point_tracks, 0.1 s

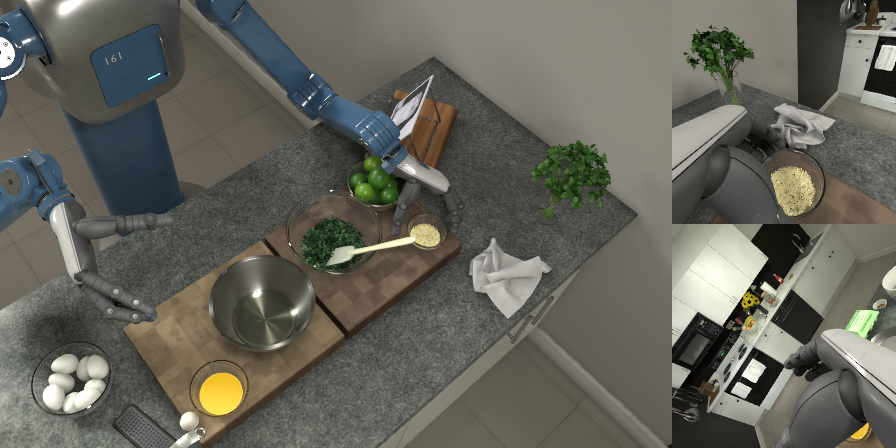R -310 69 1055, 98 17 13, -11 93 -34, 136, tips 21 -15 175, 30 148 177, 6 149 178, -18 150 173, -40 147 146. L 225 9 1553, 1 89 45, -100 5 -8, 125, tips 21 7 177, 30 -140 178, 6 -140 178, -18 -141 173, -40 -141 149. Camera 1390, 5 -55 -83
0: (81.7, 251.8, 1.039)
1: (163.6, 220.6, 1.082)
2: (144.0, 307.8, 1.028)
3: (0.021, -0.015, 0.175)
4: (0.030, 0.148, 0.177)
5: (0.006, 0.149, 0.178)
6: (-0.018, 0.150, 0.173)
7: (-0.040, 0.147, 0.146)
10: (427.3, 182.6, 1.499)
11: (396.0, 228.0, 1.547)
12: (452.6, 225.2, 1.559)
13: (0.021, 0.007, 0.177)
14: (0.030, -0.140, 0.178)
15: (0.006, -0.140, 0.178)
16: (-0.018, -0.141, 0.173)
17: (-0.040, -0.141, 0.149)

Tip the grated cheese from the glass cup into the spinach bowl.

0: (81.6, 251.9, 1.039)
1: (163.5, 220.7, 1.082)
2: (143.8, 307.9, 1.028)
10: (427.1, 184.3, 1.503)
11: (398.7, 229.4, 1.551)
12: (449.7, 226.8, 1.562)
13: (0.021, -0.001, 0.177)
14: (0.030, -0.132, 0.178)
15: (0.006, -0.131, 0.178)
16: (-0.018, -0.132, 0.173)
17: (-0.039, -0.137, 0.151)
